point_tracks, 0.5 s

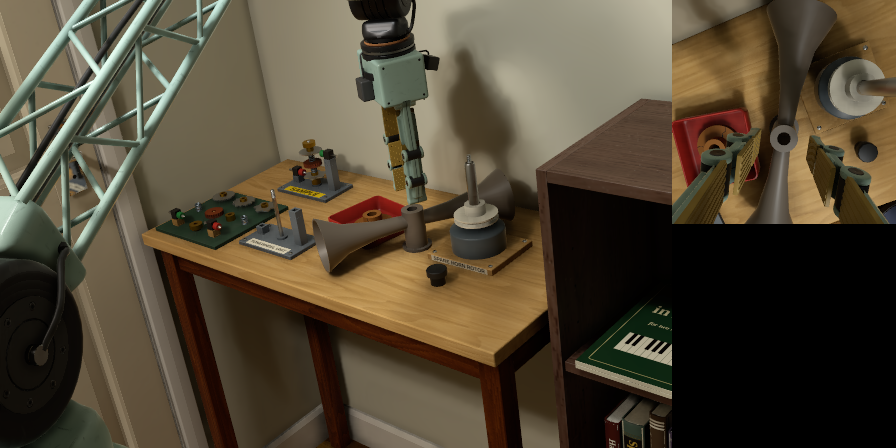R 128 -73 1702, 17 89 42, 27 37 -89, 60. Camera 794, -17 -89 -42
0: (398.0, 118.0, 1.652)
1: (399.9, 174.5, 1.738)
2: (415.5, 189.5, 1.666)

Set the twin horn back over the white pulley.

0: (400.9, 137.1, 1.666)
1: (402.6, 192.0, 1.752)
2: (418.2, 207.8, 1.681)
